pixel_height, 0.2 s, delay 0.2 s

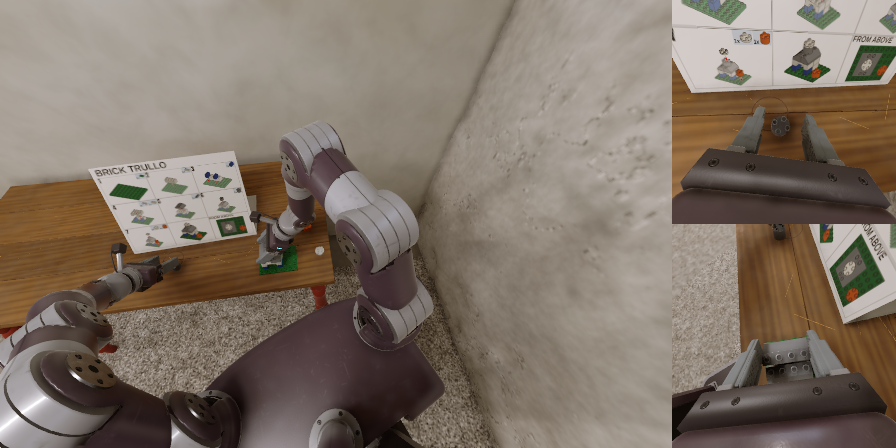R -234 705 370, -64 76 -10, -14 0 99, 62. L -543 725 340, 5 69 72, 100 -1 -7, 52. Base. Camera 787, 0 83 55, 100 0 0

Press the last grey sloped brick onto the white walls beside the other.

R262250073498500500490 L164261062 B500500500
